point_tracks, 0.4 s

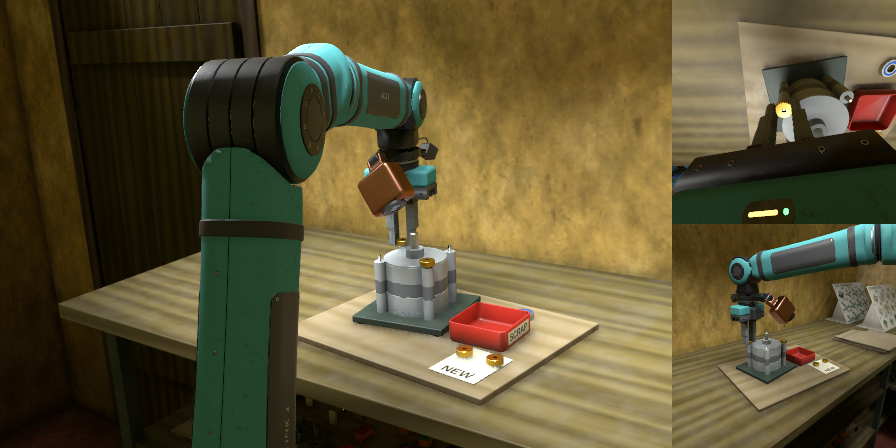R 113 23 1349, 7 96 26, 89 6 -46, 20. Camera 509, -7 -96 -26
0: (398.6, 166.7, 1.318)
1: (391.2, 235.7, 1.358)
2: (413.3, 237.4, 1.340)

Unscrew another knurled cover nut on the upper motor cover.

0: (398.3, 165.4, 1.317)
1: (396.4, 235.0, 1.353)
2: (407.3, 235.8, 1.344)
